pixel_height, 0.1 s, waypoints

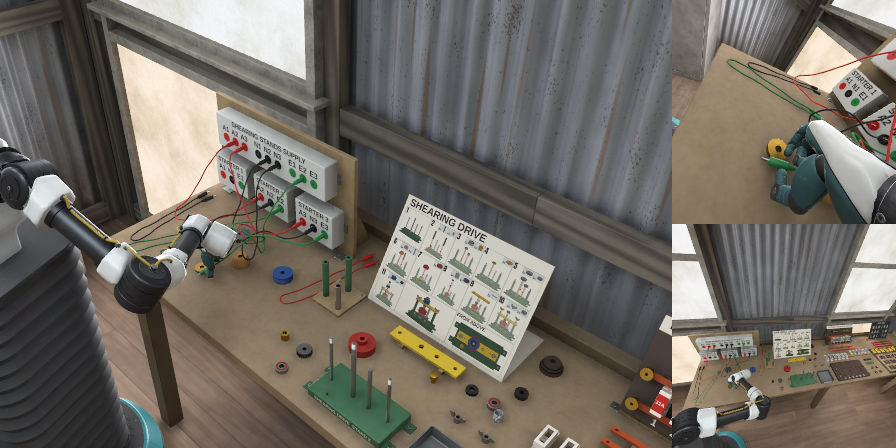R -358 1257 1497, -10 99 4, -31 -7 95, 11, tips 18 29 107, 17 65 108, 6 44 74, -10 40 66, -21 39 60. Base. Camera 1271, 0 59 81, 100 0 0

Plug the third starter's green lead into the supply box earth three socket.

R207272004501500500499t499500500i500500500m500500499r500500500l500500500 B500500501
